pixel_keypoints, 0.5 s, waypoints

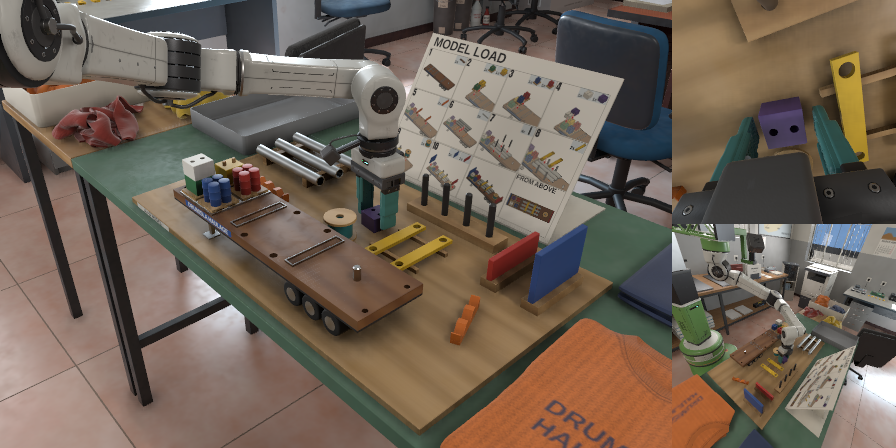R 73 -19 1137, 2 86 51, 53 42 -73, 58. Base. Camera 606, -2 -86 -51

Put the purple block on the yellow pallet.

R540392501533477489546490513 B500500500
